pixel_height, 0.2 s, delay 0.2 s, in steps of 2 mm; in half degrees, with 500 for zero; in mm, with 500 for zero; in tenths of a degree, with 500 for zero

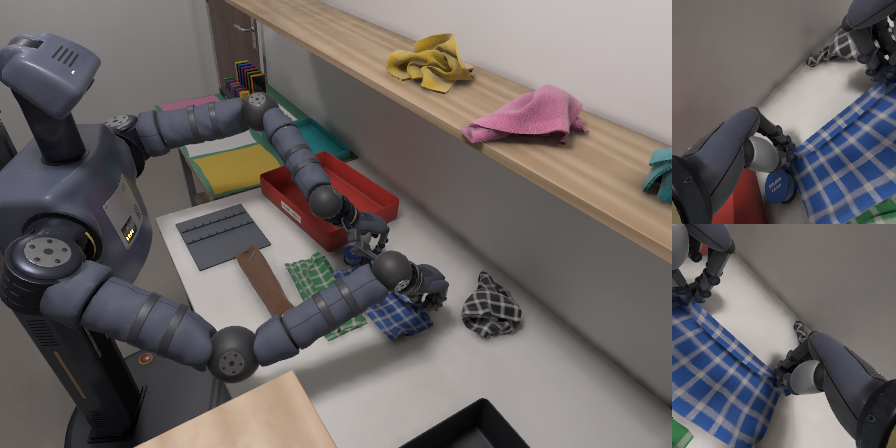R 196 733 654, 10 99 6, 75 -12 66, 0, tips 12 43 123, 21 49 125, 3 51 126, -12 47 122, -27 49 110. L 106 732 808, 10 99 5, -91 11 -39, 0, tips 14 -38 125, 23 -49 125, 6 -50 125, -10 -43 56, -22 -42 51. Base. Camera 1588, 1 62 78, 100 -1 0

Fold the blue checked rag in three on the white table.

R408309421492500513500t507532483i497480490m502489494r500500500l500500500 L365260421492501513500t506463481i495518491m498517489r500500500l501500500 B500500500
